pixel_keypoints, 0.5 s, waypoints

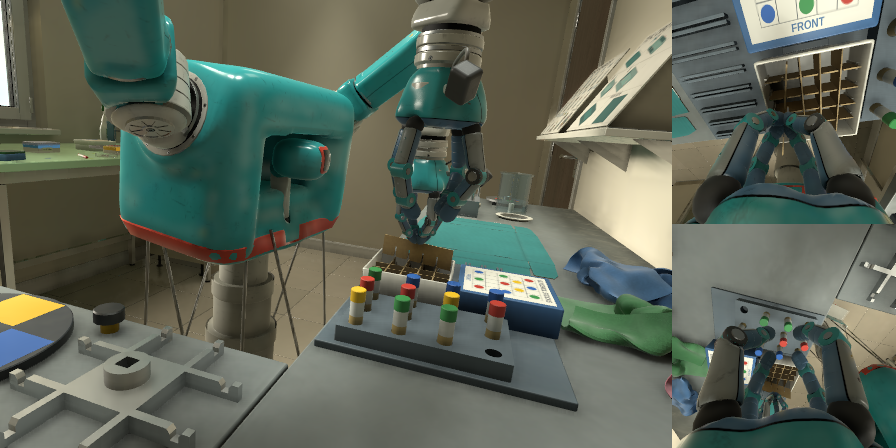R 91 -19 412, -8 97 22, -65 -22 73, 31, tips 0 -22 123, 22 0 123, 0 22 123, -22 0 123. L 135 20 679, -5 97 23, 27 24 -93, 0, tips 0 6 123, 6 0 122, 0 -6 122, -7 0 122. Base. Camera 250, 8 -97 -22

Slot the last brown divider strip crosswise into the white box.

R607281500614479496569462504t500500500i499500499m500500499r501500499 L585415500584526502576522499t500487492i483500489m500518488r518500488 B500500500
